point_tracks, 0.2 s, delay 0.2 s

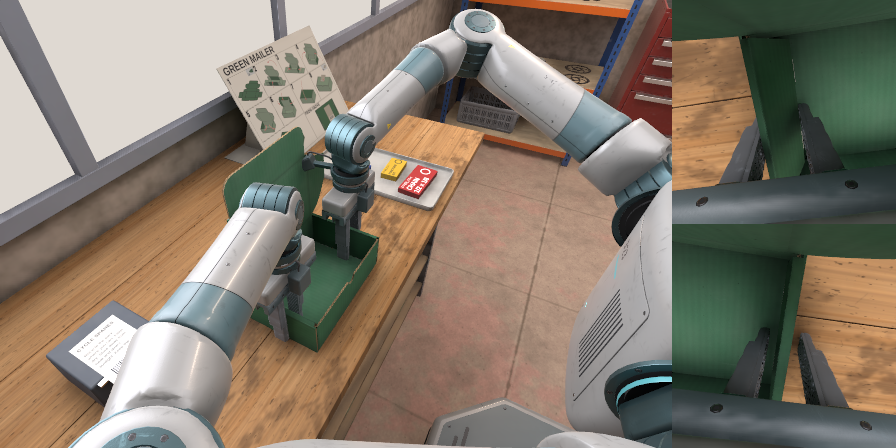R 26 49 832, 0 75 66, 49 -58 65, 34. L -83 177 688, 1 75 66, 49 -58 65, 34. Base. Camera 606, 0 -75 -66
0: (348.3, 201.9, 0.752)
1: (341.1, 253.9, 0.814)
2: (353.1, 238.3, 0.849)
10: (281.3, 278.5, 0.609)
11: (296.4, 311.8, 0.706)
12: (279.0, 334.6, 0.671)
base: (0.000, 0.000, 0.000)

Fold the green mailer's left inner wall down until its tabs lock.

0: (347.9, 204.4, 0.754)
1: (340.7, 256.0, 0.816)
2: (352.7, 240.4, 0.851)
10: (279.4, 278.9, 0.604)
11: (294.6, 312.4, 0.701)
12: (276.8, 335.1, 0.666)
